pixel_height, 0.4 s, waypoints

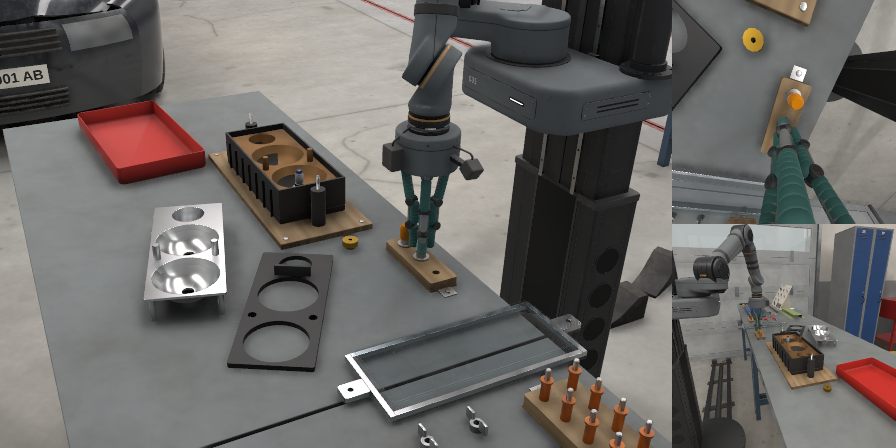R 139 618 1066, 0 100 -1, 9 1 100, 14. Base. Camera 667, 0 48 88, 100 0 0

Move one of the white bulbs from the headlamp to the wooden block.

R420240049500500500511 B500500500
